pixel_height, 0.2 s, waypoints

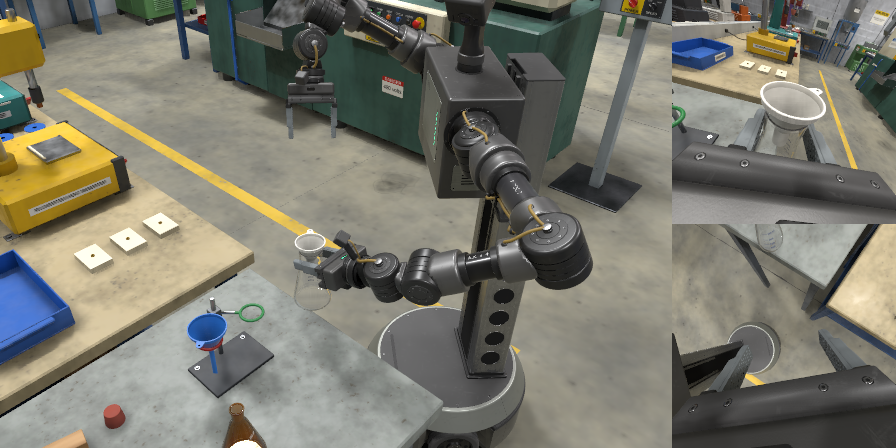R -61 655 1299, 1 93 -37, -100 0 -2, 93. L -60 788 978, -74 26 62, 64 0 77, 51. Camera 955, 0 58 81, 100 0 0

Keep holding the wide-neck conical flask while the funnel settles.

R311132300 L307274166500483500491
